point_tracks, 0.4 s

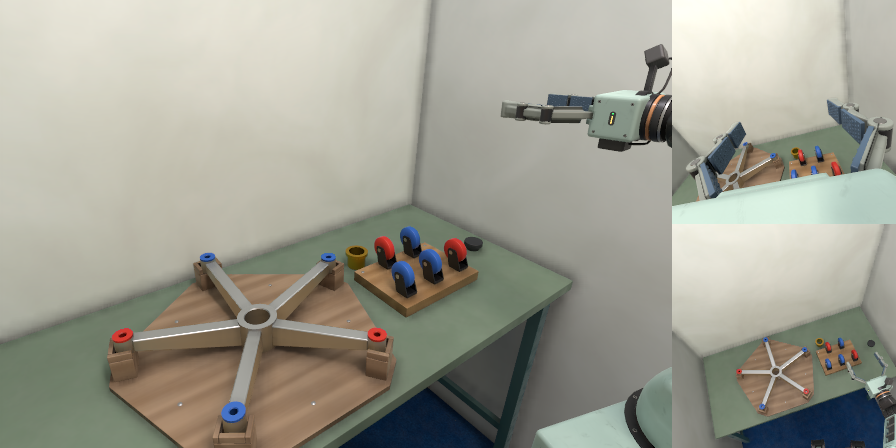R 327 -203 752, -62 -29 73, 79 -25 57, 133. Base. Camera 647, 1 -89 -46
0: (601.9, 111.4, 0.665)
1: (501.6, 108.1, 0.709)
2: (550.2, 99.6, 0.796)
base: (0.000, 0.000, 0.000)

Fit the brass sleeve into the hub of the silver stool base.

0: (556.3, 133.9, 0.728)
1: (475.0, 135.4, 0.785)
2: (503.3, 126.7, 0.845)
